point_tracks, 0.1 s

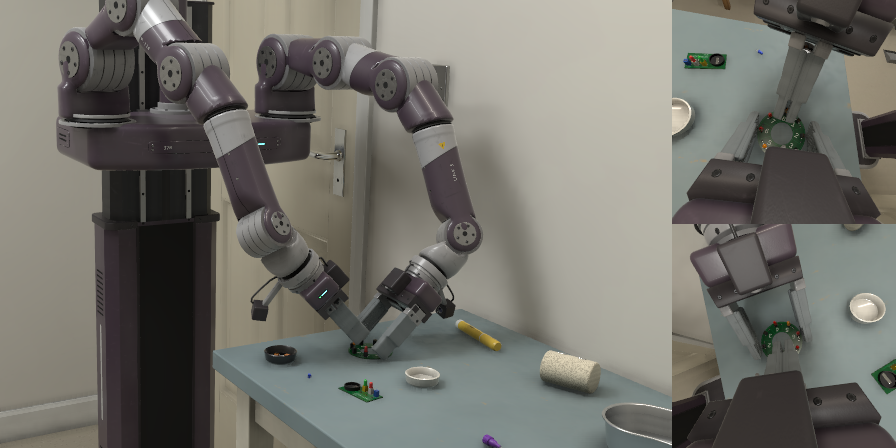R 32 167 1417, 61 70 37, 32 21 -93, 4. L 53 183 1433, -66 73 -19, -47 -20 86, 69. Camera 493, 4 -98 -21
0: (307.5, 278.4, 1.373)
1: (353.2, 328.4, 1.428)
2: (358.4, 333.3, 1.406)
10: (417.5, 283.0, 1.456)
11: (354.6, 331.4, 1.472)
12: (383.2, 349.0, 1.395)

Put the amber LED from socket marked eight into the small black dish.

0: (303.5, 271.7, 1.368)
1: (350.0, 322.4, 1.422)
2: (354.4, 326.5, 1.403)
10: (417.3, 283.5, 1.456)
11: (355.0, 332.2, 1.470)
12: (382.5, 349.2, 1.397)
